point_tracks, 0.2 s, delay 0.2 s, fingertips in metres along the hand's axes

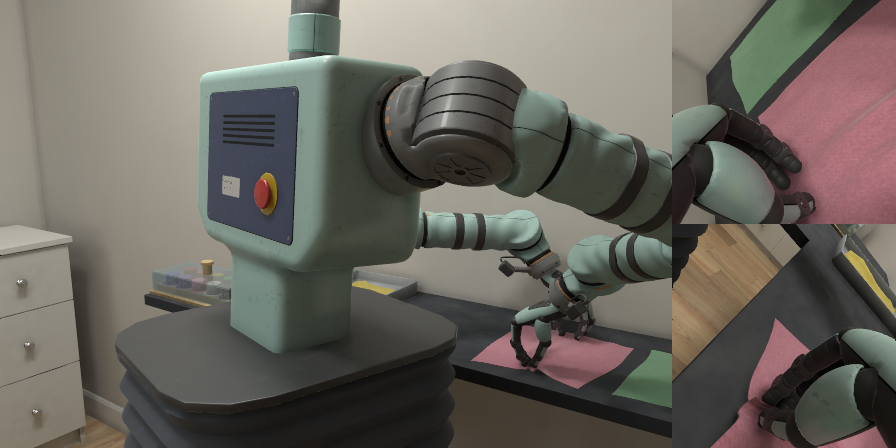R 321 226 1035, 2 98 19, -74 -11 67, 0, tips 13 33 103, 18 45 105, 4 45 105. L 434 200 1160, 4 99 17, -79 -7 61, 15, tips 13 -26 104, 18 -56 106, 4 -52 105. Base. Camera 429, -2 -98 -18
0: (531.9, 289.9, 1.013)
1: (534.6, 361.1, 1.028)
2: (523.2, 358.0, 1.041)
3 thumb: (0.013, 0.033, 0.103)
4 index: (0.018, 0.045, 0.105)
5 middle: (0.004, 0.045, 0.105)
10: (569.6, 268.0, 1.140)
11: (558.9, 329.2, 1.170)
12: (577.9, 332.5, 1.149)
13 thumb: (0.013, -0.026, 0.104)
14 index: (0.018, -0.056, 0.106)
15 middle: (0.004, -0.052, 0.105)
base: (0.000, 0.000, 0.000)

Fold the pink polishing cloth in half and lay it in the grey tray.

0: (532.0, 290.7, 1.013)
1: (535.0, 361.9, 1.028)
2: (523.3, 358.7, 1.042)
3 thumb: (0.014, 0.044, 0.100)
4 index: (0.017, 0.038, 0.102)
5 middle: (0.004, 0.041, 0.104)
10: (569.3, 264.8, 1.139)
11: (557.6, 326.0, 1.171)
12: (578.6, 329.5, 1.148)
13 thumb: (0.013, -0.022, 0.106)
14 index: (0.018, -0.053, 0.106)
15 middle: (0.004, -0.053, 0.105)
